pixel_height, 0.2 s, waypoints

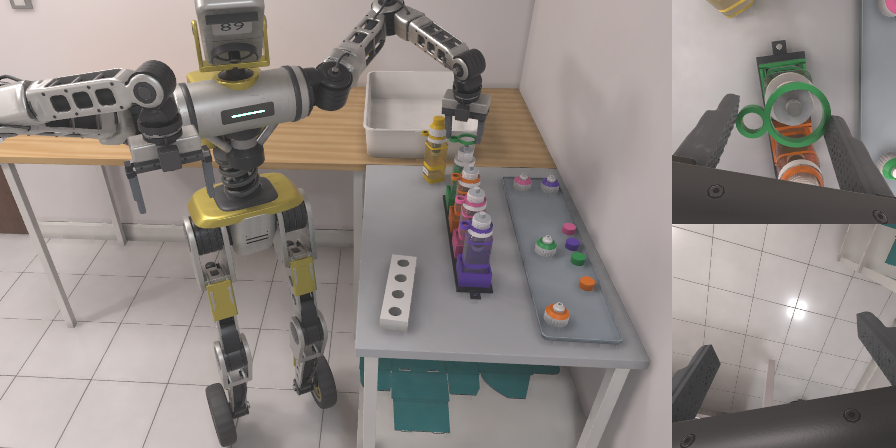R -292 538 843, 0 100 0, 92 0 40, 110. L 322 678 1342, 9 98 19, 91 0 -41, 69. Base. Camera 903, -1 58 81, 100 2 0

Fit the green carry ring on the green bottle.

R175196365 L463134224500500500494 B500500500
